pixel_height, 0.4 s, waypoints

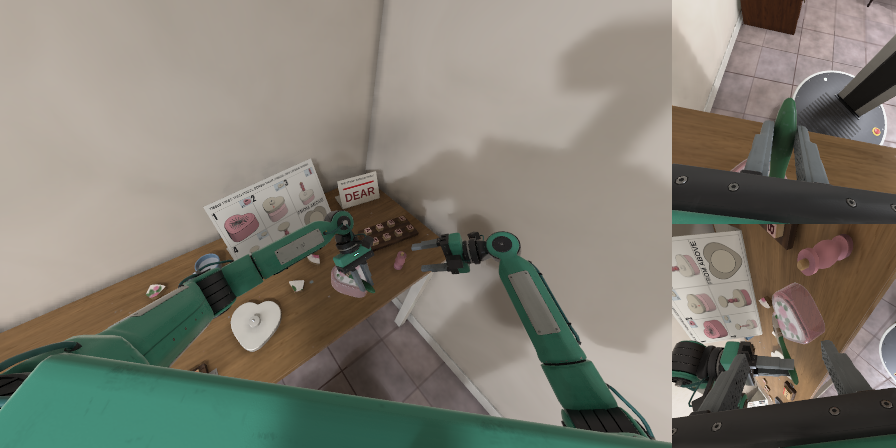R 257 601 406, -79 56 23, 47 81 -35, 75. L 90 658 348, 40 73 -55, -81 1 -58, 21. Base. Camera 780, 0 74 67, 100 0 0

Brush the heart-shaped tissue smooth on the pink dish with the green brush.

R420257179 L364284114499500500479 B500500500
